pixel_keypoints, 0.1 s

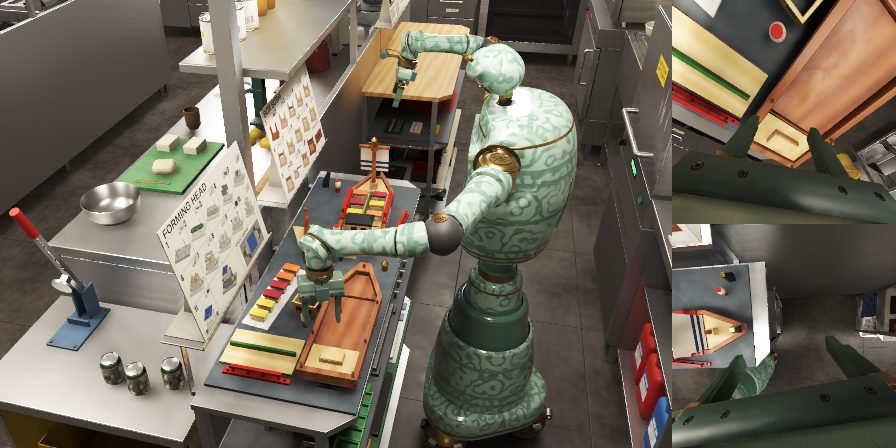R 216 -459 2251, -24 79 57, 8 -57 82, 110. L -34 237 1556, 4 91 41, 99 -10 12, 67. Base. Camera 2081, -2 -82 -57

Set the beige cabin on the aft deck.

L474564525495617531463632519
